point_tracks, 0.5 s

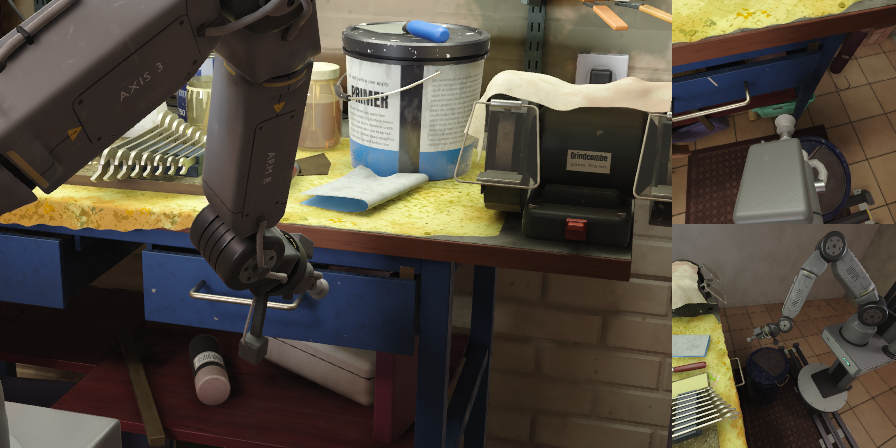R -20 74 1229, 39 29 87, 92 -5 -39, 40. Camera 1278, 2 -95 -32
0: (271.4, 261.3, 1.124)
1: (294.2, 288.7, 1.241)
2: (342.0, 287.3, 1.217)

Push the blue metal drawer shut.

done
